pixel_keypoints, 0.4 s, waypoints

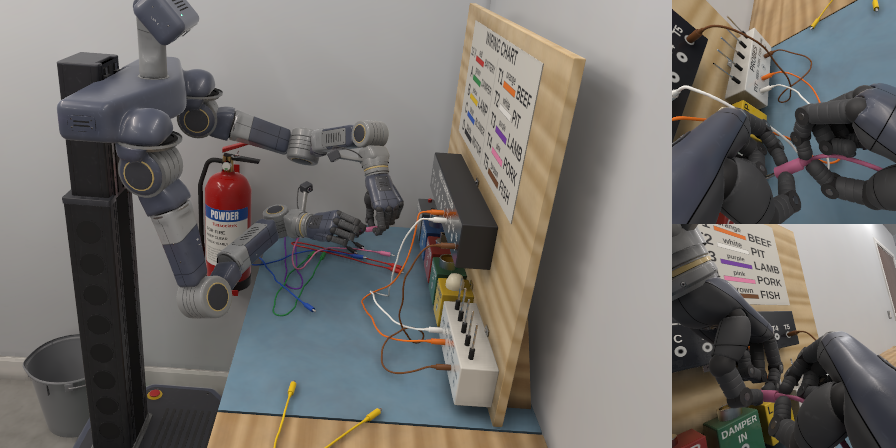R 71 20 1471, 94 33 6, 16 -26 -95, 0, tips 18 36 106, 19 53 108, 7 44 72, -10 41 64, -21 39 58. L 93 21 1485, -8 89 44, -36 -44 82, 0, tips 19 -36 106, 20 -56 107, 7 -45 63, -10 -43 56, -22 -42 51. Base. Camera 786, 7 -91 -41

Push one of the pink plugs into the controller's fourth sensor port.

R481486500528513500530509500t503519489i504483488m500500496r500500495l501500496 L543443500535508502540515498t500503500i499498500m500501500r500500500l501501501 B500500500
